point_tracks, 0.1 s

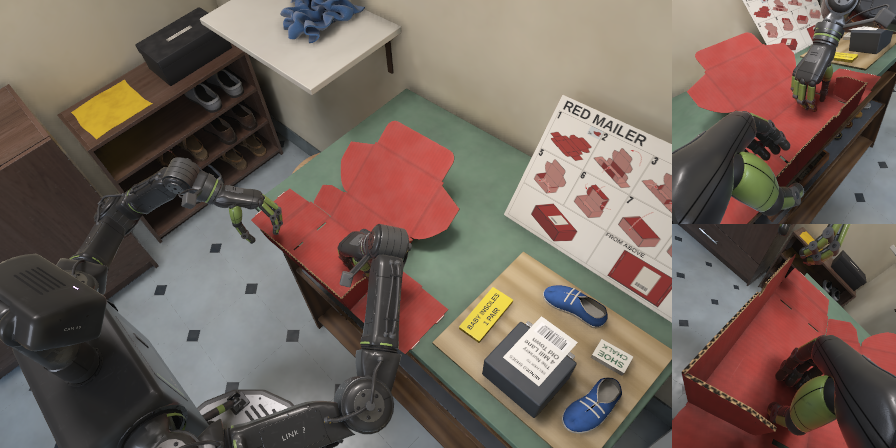R 52 105 1184, 18 58 80, -68 -51 52, 27, tips 14 25 124, 21 67 125, 4 68 125, -12 68 121, -28 71 110. L -171 22 1196, 36 82 45, -92 38 5, 45, tips 15 -19 124, 21 -77 126, 4 -81 125, -12 -79 122, -27 -81 109. Base. Camera 1025, -17 -59 -79
0: (349.7, 239.7, 1.088)
1: (364.9, 274.3, 1.172)
2: (350.6, 262.9, 1.196)
3: (0.014, 0.025, 0.124)
4: (0.021, 0.067, 0.125)
5: (0.004, 0.068, 0.125)
6: (-0.012, 0.068, 0.121)
7: (-0.028, 0.071, 0.110)
10: (238.6, 188.5, 1.142)
11: (248.7, 237.6, 1.197)
12: (274.4, 227.0, 1.194)
13: (0.015, -0.019, 0.124)
14: (0.021, -0.077, 0.126)
15: (0.004, -0.081, 0.125)
16: (-0.012, -0.079, 0.122)
17: (-0.027, -0.081, 0.109)
base: (0.000, 0.000, 0.000)

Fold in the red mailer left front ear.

0: (350.9, 242.8, 1.097)
1: (365.0, 276.7, 1.181)
2: (351.8, 266.1, 1.204)
3: (0.015, 0.029, 0.124)
4: (0.021, 0.068, 0.125)
10: (228.5, 191.0, 1.150)
11: (242.7, 240.4, 1.196)
12: (264.8, 228.8, 1.200)
13: (0.016, -0.022, 0.124)
14: (0.021, -0.074, 0.126)
15: (0.004, -0.079, 0.125)
16: (-0.012, -0.076, 0.122)
17: (-0.027, -0.078, 0.109)
